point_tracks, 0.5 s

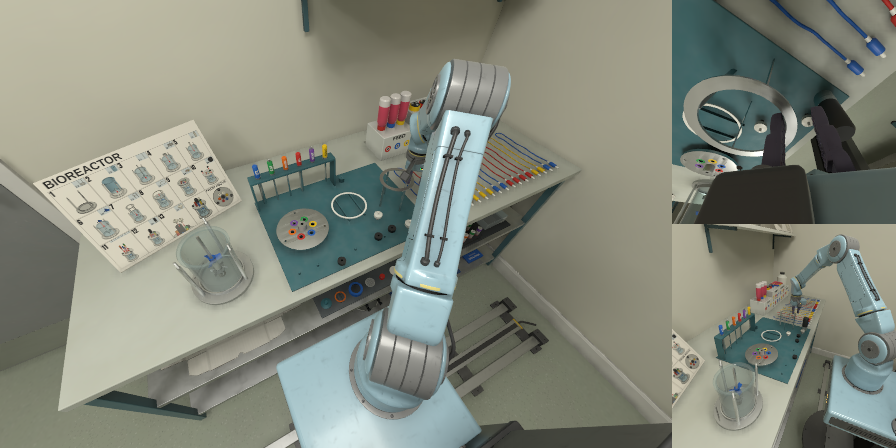R 245 -144 871, 0 63 78, 95 25 -20, 28. Base. Camera 711, 0 -63 -78
0: (418.5, 148.3, 0.777)
1: (402.4, 177.6, 0.876)
2: (417.0, 180.7, 0.866)
base: (0.000, 0.000, 0.000)

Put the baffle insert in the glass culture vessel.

0: (418.6, 148.3, 0.777)
1: (406.7, 178.5, 0.873)
2: (412.8, 179.8, 0.869)
